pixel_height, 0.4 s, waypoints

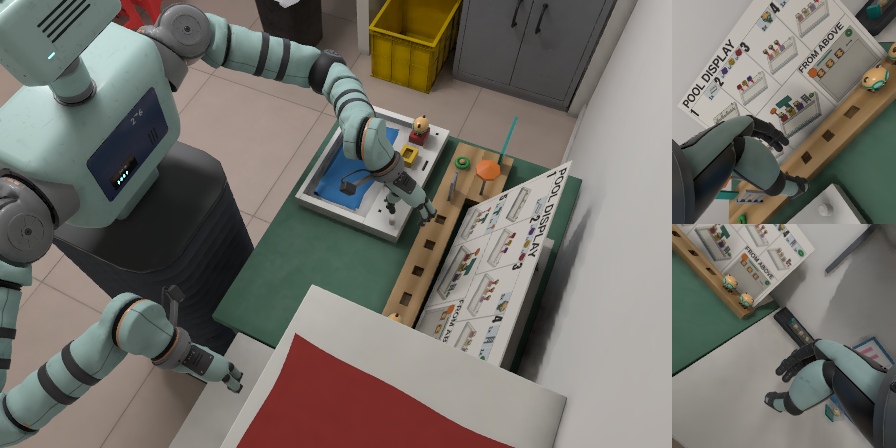R -248 905 243, 0 100 0, 90 0 -44, 24, tips 12 21 104, 18 58 105, 4 58 105. L 81 924 558, -2 100 2, -90 -3 44, 49, tips 13 -9 105, 17 -70 105, 4 -70 105. Base. Camera 1056, -6 86 51, 100 6 0

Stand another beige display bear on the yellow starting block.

R222375151500500500501t501499500i500500500m500500501 L396283117498499498500t500500500i500500500 B500500500
